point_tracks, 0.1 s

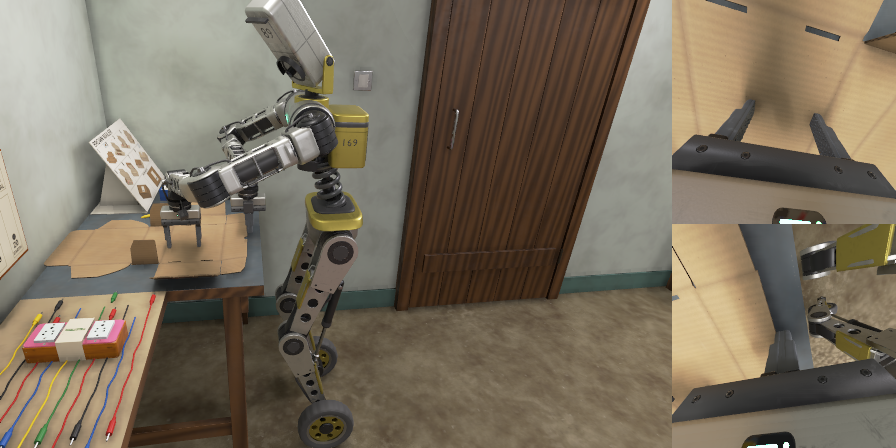R -293 16 1465, -4 91 42, 98 -4 18, 0. L -478 61 1360, -5 91 41, -98 3 -19, 78. Base. Camera 657, 5 -91 -41
0: (247.0, 194.7, 1.415)
1: (245.7, 227.9, 1.463)
2: (251.7, 227.7, 1.467)
10: (179.5, 207.0, 1.310)
11: (166.9, 242.9, 1.350)
12: (199.4, 241.6, 1.369)
base: (0.000, 0.000, 0.000)

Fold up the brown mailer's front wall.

0: (244.4, 190.0, 1.407)
1: (242.7, 223.6, 1.455)
2: (248.9, 223.4, 1.458)
10: (180.2, 210.1, 1.313)
11: (167.5, 245.9, 1.353)
12: (200.1, 244.5, 1.372)
